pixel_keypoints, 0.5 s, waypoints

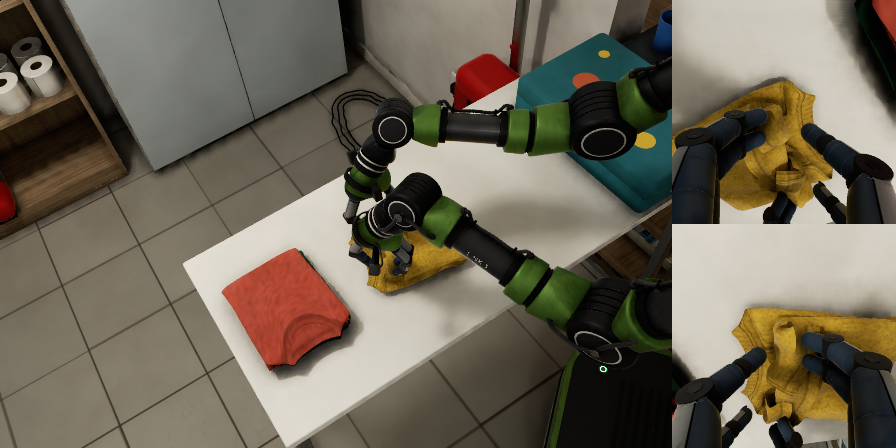R 78 -11 1333, 17 61 77, 88 -44 16, 33, tips 0 -25 146, 12 25 147, -12 24 146. L 91 76 1268, 16 52 84, -97 -7 23, 32, tips 0 25 145, 12 -24 146, -12 -24 146. Base. Camera 1136, -12 -58 -81

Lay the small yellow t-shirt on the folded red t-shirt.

R528403467522476468549457470t500499500i500501499m500500500 L541486461532536464560538465t500500500i500500500m500499500 B500500500
